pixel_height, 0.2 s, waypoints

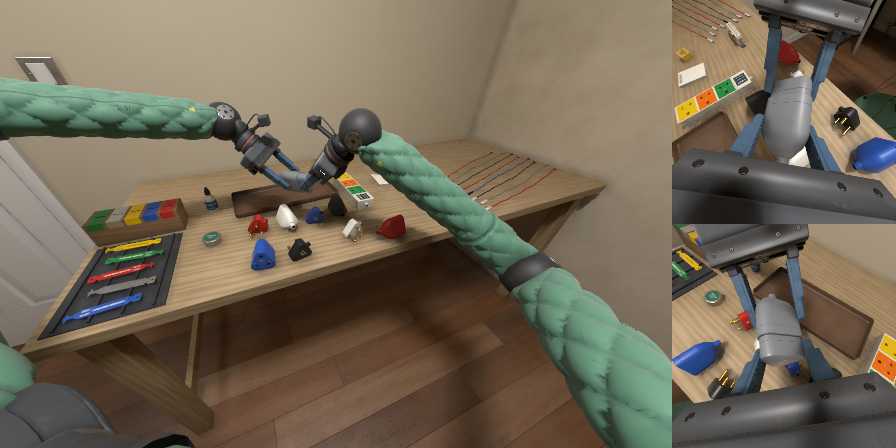R -73 265 569, -59 69 41, 33 -26 91, 50. L -131 269 591, 73 69 -5, -33 28 -90, 56. Camera 431, 0 59 81, 100 0 0

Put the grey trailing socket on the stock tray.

R311178168500500500491 L289176163500500500490
